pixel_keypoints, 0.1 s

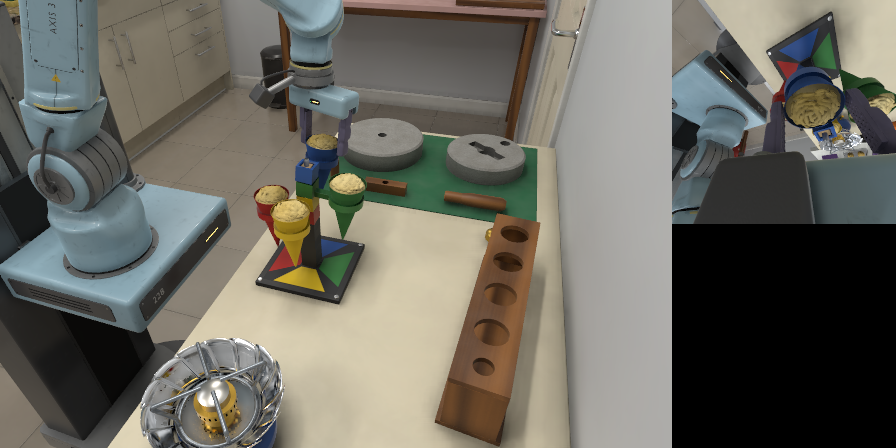R -44 -143 770, -6 82 57, 82 36 -44, 60. Base. Camera 568, -3 -79 -61

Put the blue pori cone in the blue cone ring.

R473256500451357502494379498
